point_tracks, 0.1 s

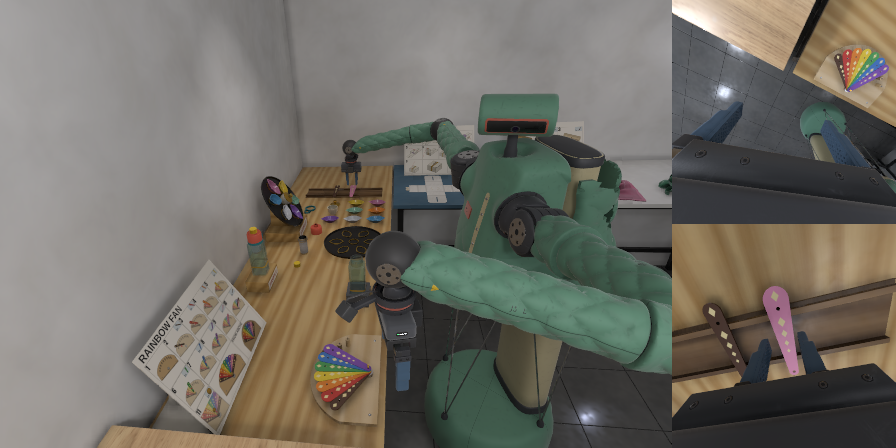R 94 -238 2266, 7 88 47, 99 0 -16, 38. L 105 237 707, 7 88 47, -9 -47 88, 110. Base. Camera 934, -7 -88 -47
0: (350.1, 162.0, 2.210)
1: (346.2, 181.9, 2.271)
2: (356.2, 181.8, 2.262)
10: (393.0, 302.8, 0.650)
11: (385.8, 329.5, 0.764)
12: (401.9, 384.8, 0.650)
base: (0.000, 0.000, 0.000)

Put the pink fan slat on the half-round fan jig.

0: (350.2, 162.0, 2.207)
1: (346.4, 181.9, 2.269)
2: (356.4, 181.7, 2.260)
10: (393.1, 302.7, 0.650)
11: (385.8, 329.3, 0.764)
12: (401.9, 384.7, 0.650)
